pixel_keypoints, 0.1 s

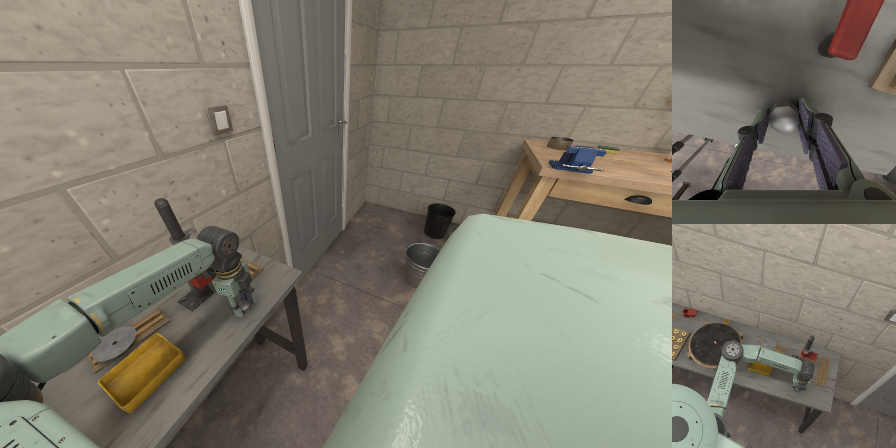R -281 244 678, 0 82 58, 21 -56 80, 37. Base. Camera 613, 0 -82 -58

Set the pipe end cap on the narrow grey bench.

R396578500401634492413604507
